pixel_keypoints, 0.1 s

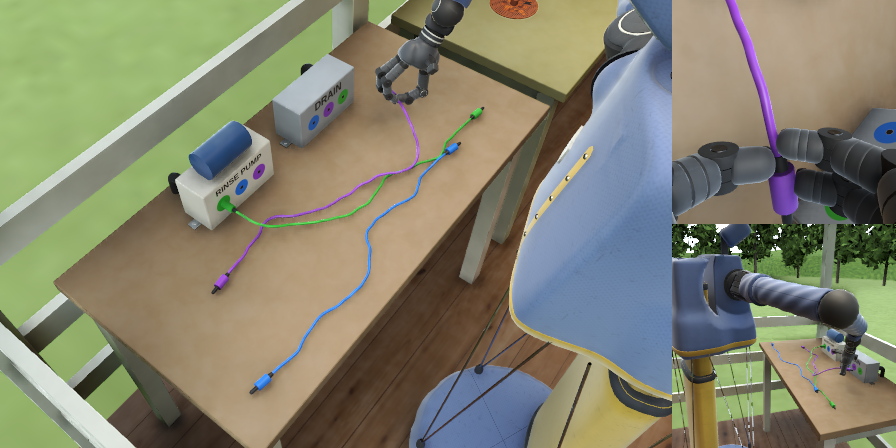R 150 -329 1690, -46 72 52, -85 -19 -50, 5, tips 0 -17 158, 15 4 159, -15 17 161. Base. Camera 1274, 0 -59 -81

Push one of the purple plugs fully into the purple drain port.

R570263503548323496543320497t500516491i500488493m500485493 B500500500
